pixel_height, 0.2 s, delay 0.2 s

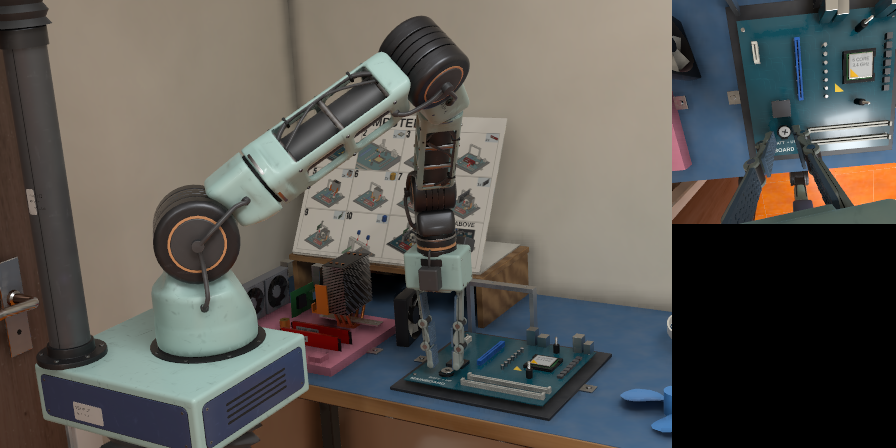R 124 690 1645, 2 100 1, 91 -1 -41, 30. Base. Camera 726, -2 27 96, 100 8 0

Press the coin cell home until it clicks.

R444354034500451501500 B500500500
